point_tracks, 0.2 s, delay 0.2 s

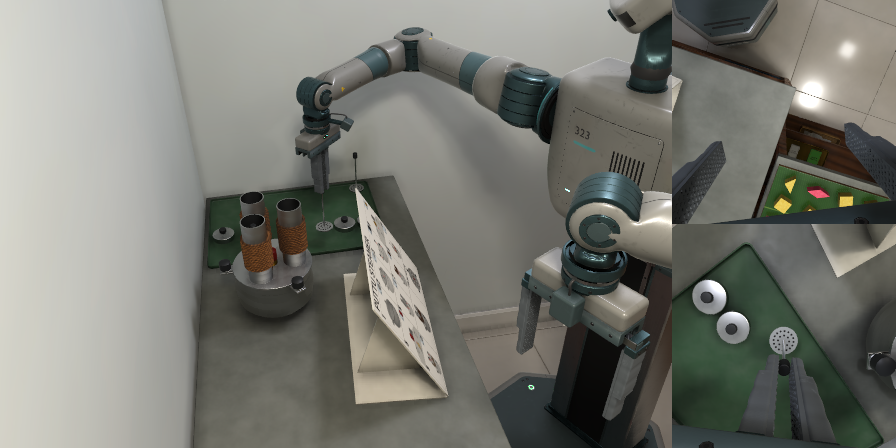R -38 -99 1630, 5 82 57, -58 49 -65, 12. L 305 198 820, 6 81 58, 57 45 -69, 128. Base. Camera 1050, -5 -81 -58
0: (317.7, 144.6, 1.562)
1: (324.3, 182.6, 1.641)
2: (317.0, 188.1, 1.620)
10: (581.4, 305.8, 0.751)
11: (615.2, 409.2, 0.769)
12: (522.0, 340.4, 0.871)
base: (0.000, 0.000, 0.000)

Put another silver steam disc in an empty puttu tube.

0: (307.6, 106.1, 1.481)
1: (313.7, 148.8, 1.556)
2: (308.9, 152.1, 1.543)
10: (581.3, 305.8, 0.751)
11: (615.1, 409.3, 0.769)
12: (521.9, 340.5, 0.871)
